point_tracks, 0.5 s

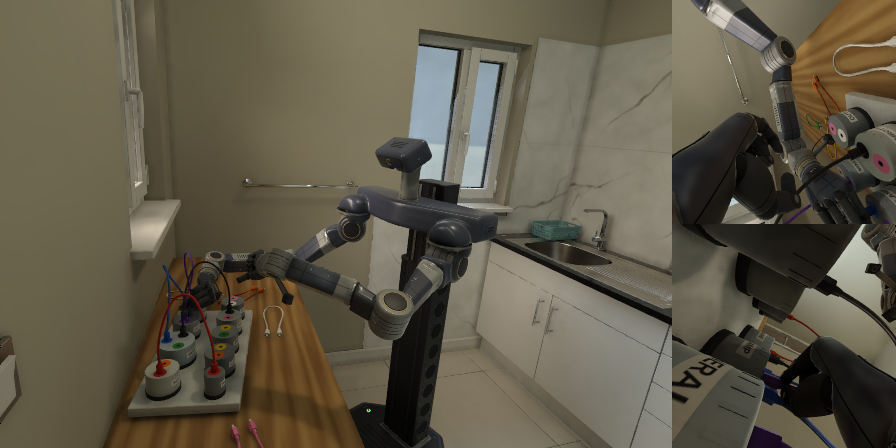R -451 255 1110, -57 40 -71, 81 17 -56, 0, tips 6 47 121, 16 56 127, 7 45 63, -10 43 56, -22 42 51. L -280 158 1135, -86 33 38, -32 23 -92, 15, tips 17 -25 107, 17 -68 108, 7 -44 74, -10 -40 66, -21 -39 59. Base. Camera 1504, 6 -96 -26
0: (215.2, 287.7, 1.196)
1: (180.8, 308.1, 1.116)
2: (184.8, 310.1, 1.105)
3: (0.006, 0.047, 0.121)
4: (0.016, 0.056, 0.127)
5: (0.007, 0.045, 0.063)
6: (-0.010, 0.043, 0.056)
7: (-0.022, 0.042, 0.051)
10: (274.2, 263.8, 1.089)
11: (239.2, 277.4, 1.118)
12: (245.6, 273.3, 1.151)
13: (0.017, -0.025, 0.107)
14: (0.017, -0.068, 0.108)
15: (0.007, -0.044, 0.074)
16: (-0.010, -0.040, 0.066)
17: (-0.021, -0.039, 0.059)
base: (0.000, 0.000, 0.000)

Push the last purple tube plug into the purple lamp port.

0: (216.0, 287.7, 1.196)
1: (181.8, 309.0, 1.119)
2: (185.7, 311.1, 1.107)
3: (0.017, 0.062, 0.115)
4: (0.022, 0.026, 0.113)
10: (273.7, 264.0, 1.089)
11: (238.7, 277.7, 1.119)
12: (245.2, 273.5, 1.152)
13: (0.017, -0.025, 0.106)
17: (-0.022, -0.039, 0.058)
base: (0.000, 0.000, -0.001)
